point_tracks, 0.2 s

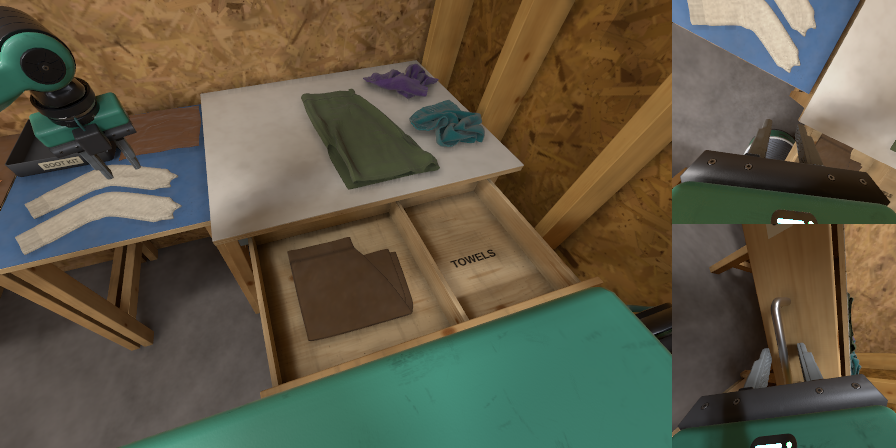R 252 294 650, -41 -39 83, -13 -87 -48, 39. L -384 -103 533, -10 48 87, 82 -45 34, 35. Base. Head -17 53. Camera 735, 0 -60 -80
0: (499.1, 408.9, 0.551)
1: (450.7, 367.7, 0.664)
2: (452.1, 349.9, 0.636)
10: (74.6, 110.5, 0.429)
11: (135.4, 159.2, 0.543)
12: (102.2, 171.2, 0.524)
base: (0.000, 0.000, 0.000)
head: (-0.300, 0.920)

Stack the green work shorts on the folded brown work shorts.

0: (498.3, 407.7, 0.553)
1: (450.1, 366.9, 0.666)
2: (451.5, 349.1, 0.638)
10: (75.1, 110.2, 0.430)
11: (135.7, 158.9, 0.544)
12: (102.6, 170.8, 0.525)
head: (-0.299, 0.920)
